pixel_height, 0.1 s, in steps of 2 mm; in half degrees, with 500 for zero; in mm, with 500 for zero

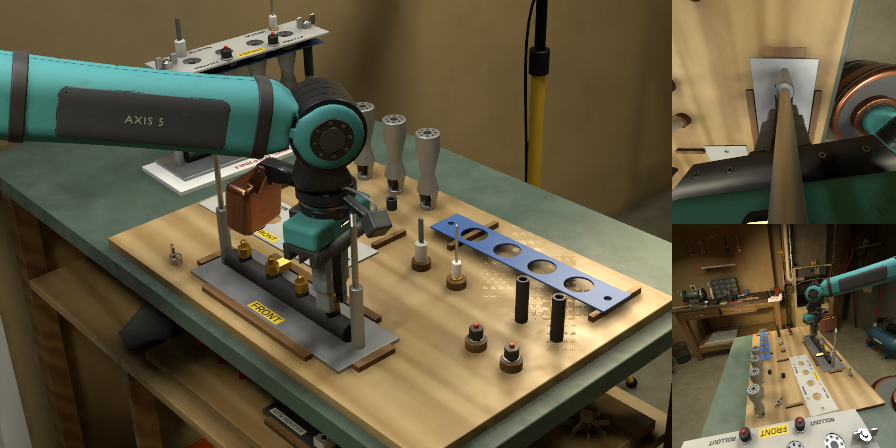R -37 687 1066, 0 100 0, -59 0 -81, 16. Camera 1608, -2 48 87, 100 5 0

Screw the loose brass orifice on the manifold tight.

R331296460500566500495
